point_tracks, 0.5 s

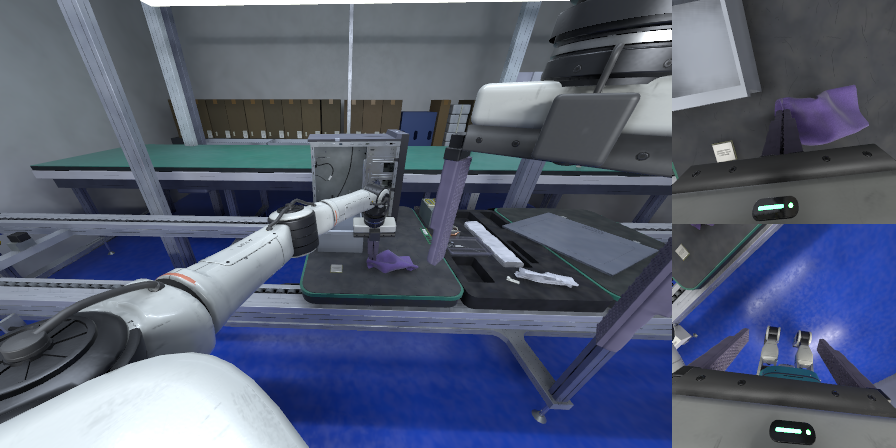R 166 57 217, 0 88 48, 68 35 -64, 128. L 129 120 795, 7 78 62, 100 -1 -10, 2. Camera 502, 0 -88 -48
0: (567.7, 155.1, 0.160)
1: (432.9, 249.3, 0.265)
2: (621.0, 332.2, 0.170)
10: (372.6, 231.3, 0.720)
11: (374.5, 256.9, 0.794)
12: (368.2, 256.8, 0.796)

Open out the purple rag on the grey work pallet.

0: (568.5, 154.7, 0.160)
1: (433.2, 249.2, 0.265)
2: (621.7, 332.2, 0.169)
10: (387.7, 214.7, 0.677)
11: (384.7, 241.4, 0.759)
12: (378.2, 240.8, 0.761)
